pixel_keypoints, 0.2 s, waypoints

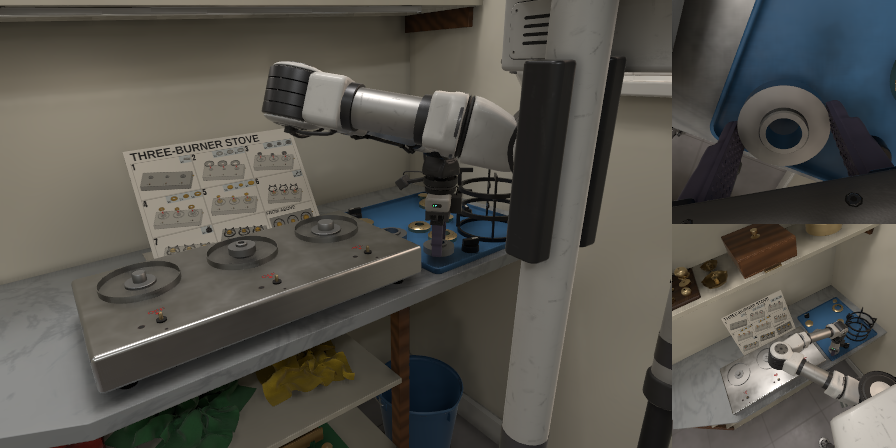R 224 44 1011, 5 94 35, 31 -34 89, 65. Base. Camera 1269, -6 -94 -35

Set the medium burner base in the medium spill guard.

R602446497599535502603516494 B500500500
